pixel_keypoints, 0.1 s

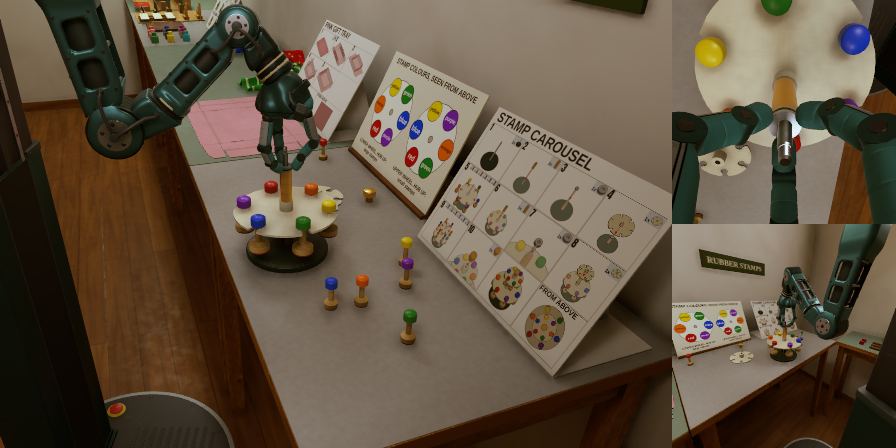R -91 -111 1012, -2 87 49, -99 -9 12, 20, tips 0 -18 152, 16 9 152, -15 9 152. Base. Camera 1451, 2 -87 -49

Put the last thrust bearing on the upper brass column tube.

R447309500456407501442405499t500501500i499499500m501499500 B500500500
